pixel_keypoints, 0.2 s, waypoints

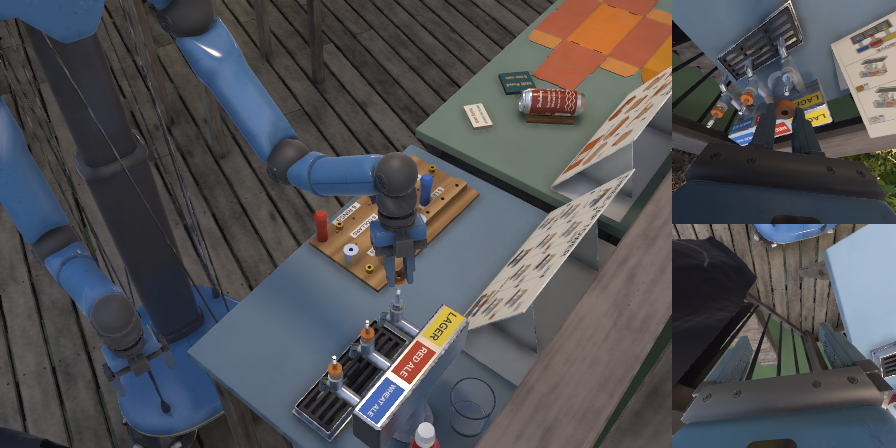R -383 304 1329, 3 65 76, 84 -43 33, 94. L 121 100 1254, 8 83 55, 98 -16 10, 25. Base. Camera 1341, -4 -65 -76

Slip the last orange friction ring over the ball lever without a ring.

R294678501 L560499500573574500553579501 B500501500
